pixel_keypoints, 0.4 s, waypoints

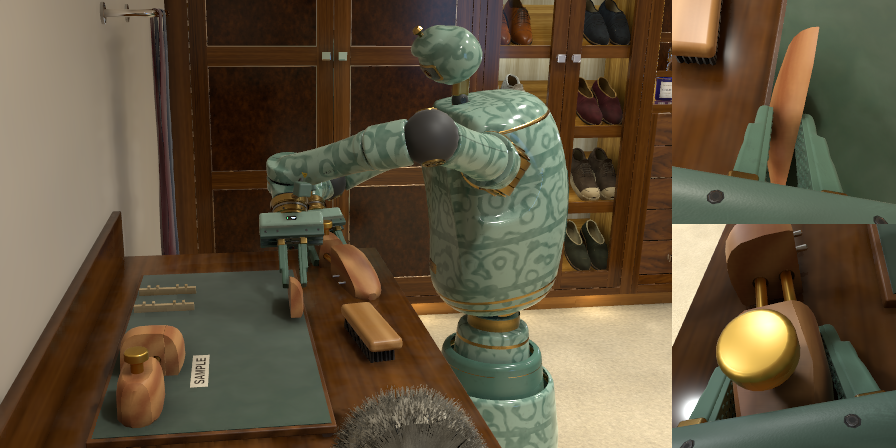R -12 69 1559, 30 71 -64, -94 9 -34, 55. L -71 96 1296, 8 89 -44, -99 4 -10, 19. Base. Camera 499, 1 -96 -27

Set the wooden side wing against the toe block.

R477487500508546499478551501 L465473499447564502467566495 B500500500
